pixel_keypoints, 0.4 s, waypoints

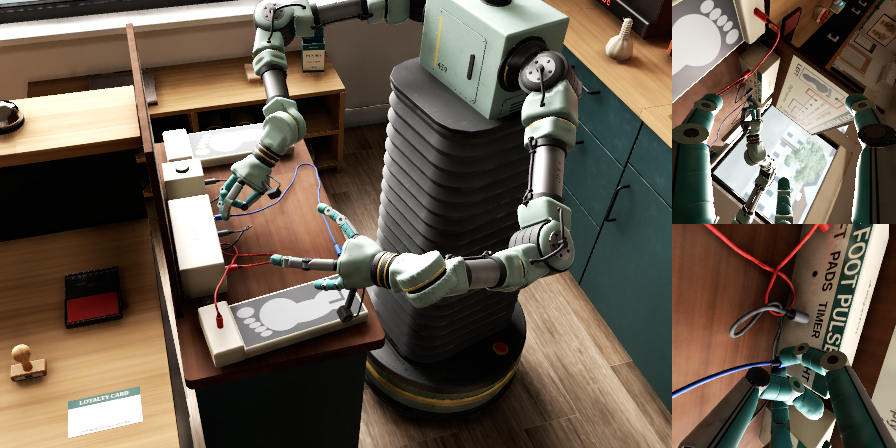R -251 -20 1589, -58 80 13, -78 -50 -37, 18, tips 0 28 100, 10 -3 140, -13 0 141. L -49 49 1250, -81 -16 56, -58 15 -80, 142, tips 0 82 147, 71 -41 147, -71 -41 147. Base. Camera 1122, 3 -73 -68

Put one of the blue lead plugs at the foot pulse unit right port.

R418421500394490499382480501t500499499i507505500m494505499 L528559500442553500498528500 B500500500
